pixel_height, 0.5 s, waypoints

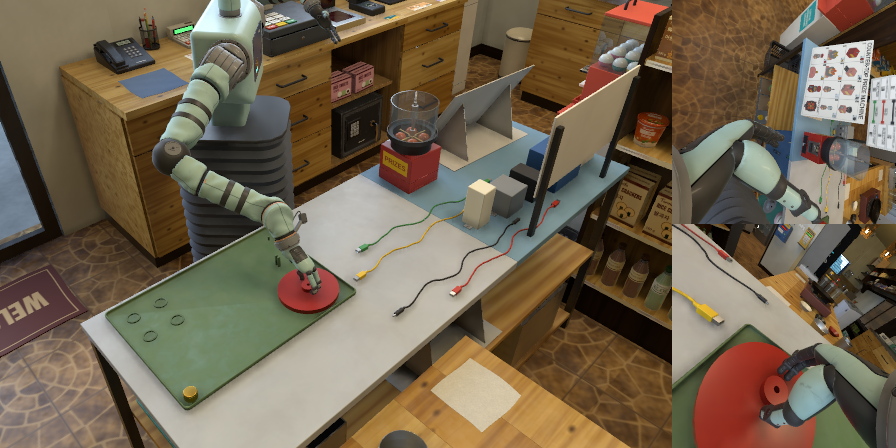R -65 1028 1066, 7 100 5, 59 0 -81, 44, tips 12 11 104, 20 67 105, 5 68 105. L -8 688 1991, 34 8 -94, -39 -89 -22, 81, tips 13 10 103, 18 -89 104, 3 -90 105. Base. Camera 1063, 0 62 79, 100 -1 0

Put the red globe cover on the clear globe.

R307283030500500500491t500505500i500495500m500495500 L331028374m500500500 B500500500
